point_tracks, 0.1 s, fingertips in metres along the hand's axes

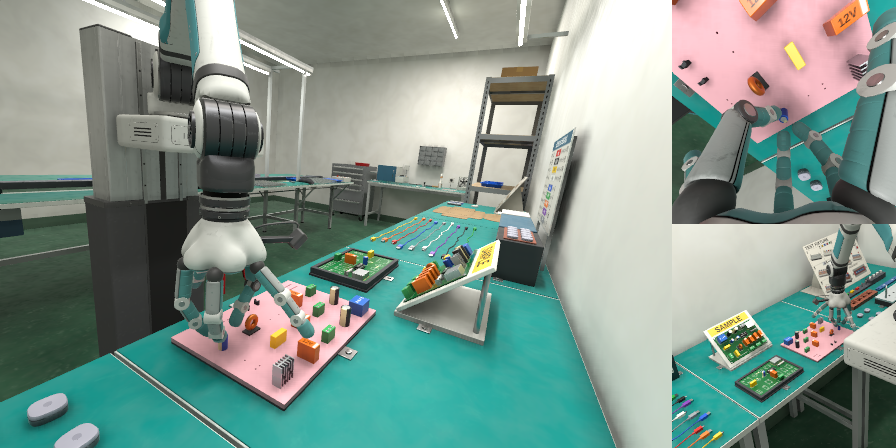R -154 136 414, -9 97 21, -49 14 -86, 22, tips 0 -19 147, 112 -37 129, 11 16 147, -12 15 147, -113 -37 129. Base. Camera 275, 9 -97 -22
0: (224.0, 238.0, 0.388)
1: (235.1, 315.7, 0.432)
2: (209.9, 328.8, 0.396)
3 thumb: (0.000, -0.019, 0.147)
4 index: (0.112, -0.037, 0.129)
5 middle: (0.011, 0.016, 0.147)
6 ring: (-0.012, 0.015, 0.147)
7 little: (-0.113, -0.037, 0.129)
base: (0.000, 0.000, 0.000)

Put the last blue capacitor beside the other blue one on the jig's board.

0: (223.7, 243.8, 0.390)
1: (234.7, 320.5, 0.434)
2: (209.7, 334.0, 0.398)
4 index: (0.112, -0.036, 0.129)
6 ring: (-0.012, 0.016, 0.147)
